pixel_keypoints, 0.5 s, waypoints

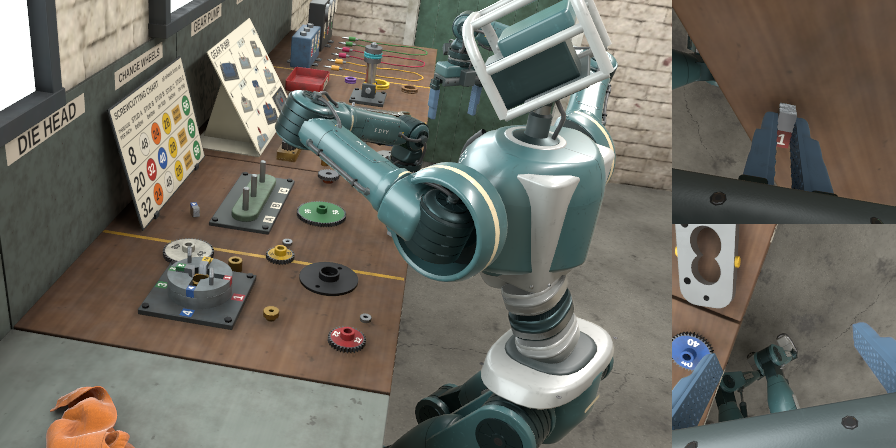R 284 -274 1822, -9 88 46, 88 -14 45, 110. L 126 0 1595, -11 88 47, -71 -40 59, 12. Base. Camera 760, 9 -88 -47

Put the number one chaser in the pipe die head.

R623259500 L556370455544448455550454458 B500500500
